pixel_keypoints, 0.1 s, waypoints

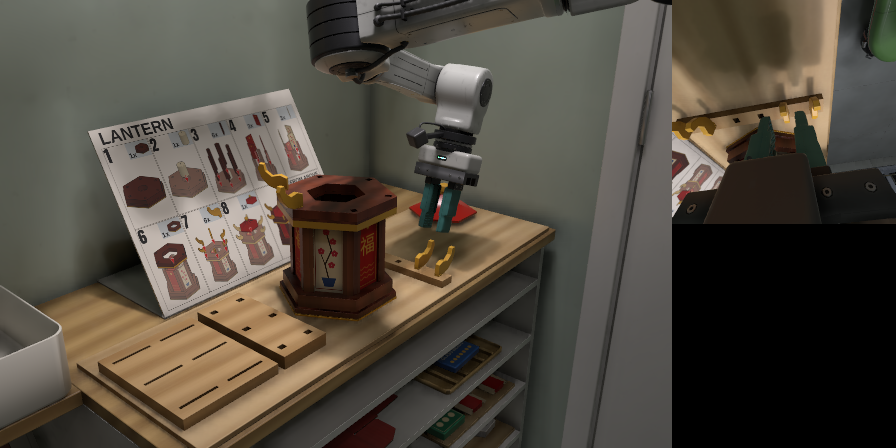R 165 -2 1160, -21 97 14, 75 25 -62, 24. Base. Camera 527, -1 -93 -38

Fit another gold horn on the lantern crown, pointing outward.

R609425505581525505603536505 B500500500
